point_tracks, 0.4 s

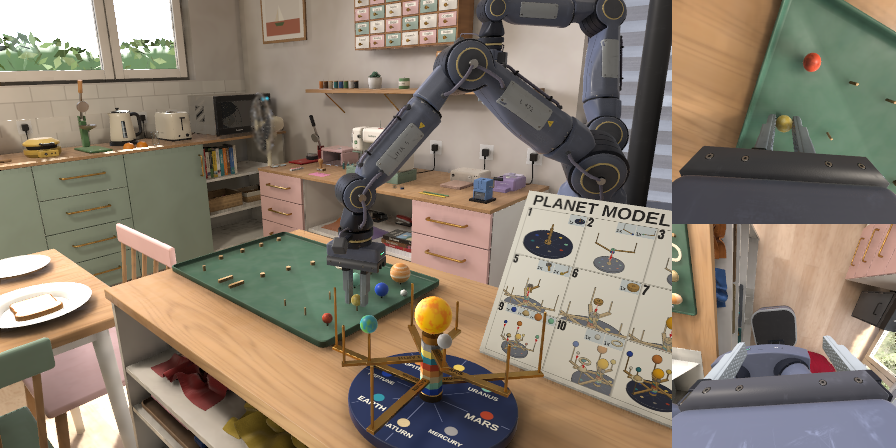R 424 -360 1385, 3 96 29, 48 -27 83, 110. L 43 153 1019, 3 96 29, -89 -11 44, 23. Base. Camera 1317, -3 -96 -29
0: (489.0, 49.1, 1.350)
1: (480.9, 95.7, 1.330)
2: (491.4, 93.3, 1.439)
10: (354.9, 242.2, 0.984)
11: (346.4, 295.5, 1.028)
12: (365.3, 299.2, 1.009)
base: (0.000, 0.000, 0.000)

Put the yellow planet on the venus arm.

0: (489.3, 49.0, 1.350)
1: (481.2, 95.6, 1.330)
2: (491.6, 93.3, 1.439)
10: (373.6, 210.1, 0.936)
11: (364.7, 268.2, 0.977)
12: (382.9, 269.9, 0.965)
